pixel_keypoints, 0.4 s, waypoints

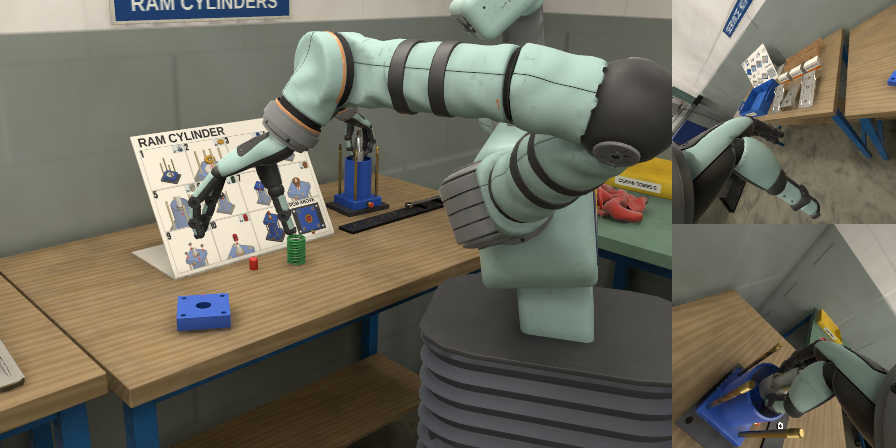R 57 -185 1822, -1 94 33, 81 -19 55, 24, tips 12 20 104, 17 58 106, 3 55 105. L -102 3 800, -1 94 33, 100 1 3, 81, tips 13 10 103, 18 -89 104, 3 -90 105. Base. Camera 576, 1 -94 -33

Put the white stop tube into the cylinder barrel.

R522310496512382495530379498t501494500i500507500m500509500 B500500500
